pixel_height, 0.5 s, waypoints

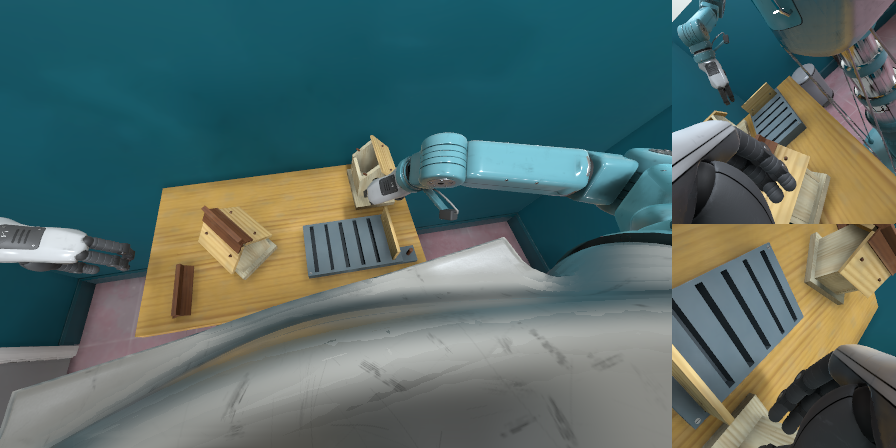R 128 494 320, 30 83 46, -93 36 -4, 22, tips 15 28 125, 21 65 126, 4 66 125. L -409 413 117, 0 100 0, -98 0 -19, 38, tips 15 -20 124, 21 -73 125, 4 -73 125. Base. Camera 651, 0 90 44, 100 0 0

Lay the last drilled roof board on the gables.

R399247108530482542500t500499500i501500500 L106265239500500500501t500500500i500499500m500500500
